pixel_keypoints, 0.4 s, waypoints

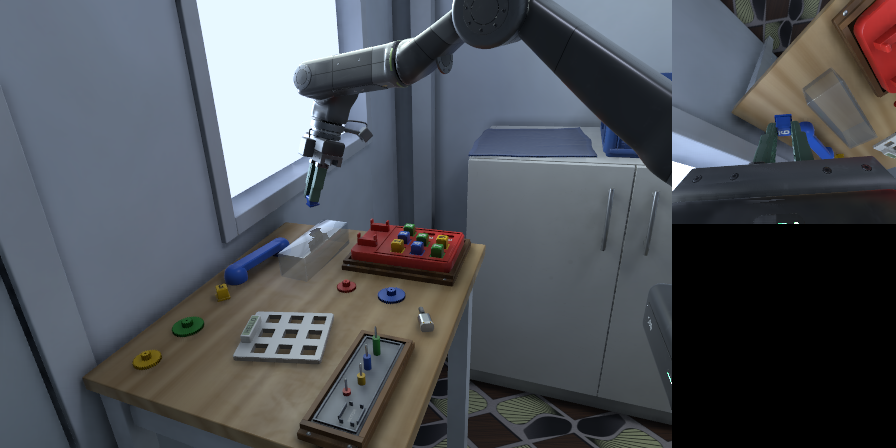R -50 -63 1014, -23 94 24, 42 31 -85, 18. Camera 430, -8 -92 -39

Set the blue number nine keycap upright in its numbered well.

R516367440504449462502456465
